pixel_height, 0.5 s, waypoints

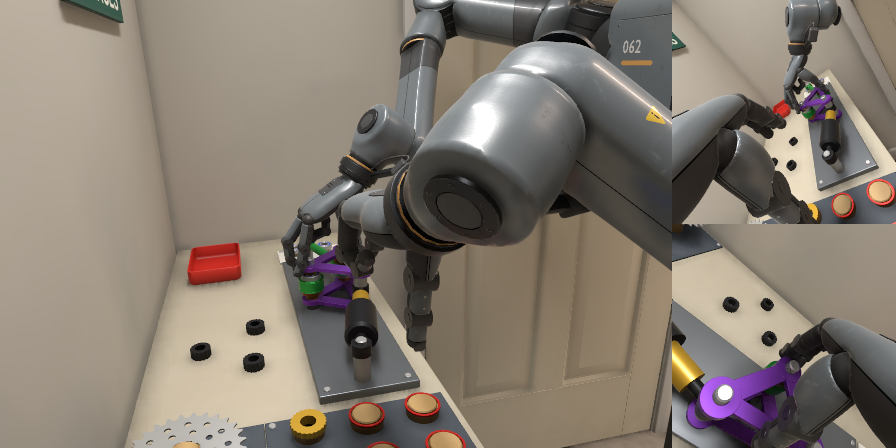R -29 305 742, 0 100 0, -97 0 -25, 85, tips 16 -4 124, 28 98 126, 6 96 125, -13 40 60. L 36 205 424, -12 94 31, 35 34 -87, 96, tips 17 13 122, 29 -106 123, 6 -107 125, -13 -40 67. Base. Camera 395, -2 31 95, 100 5 0

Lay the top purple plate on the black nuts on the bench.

R319242124500500500485t502522502i500494501m500491500r500501498 L385287190500502500500t500500500r500500500 B500500500
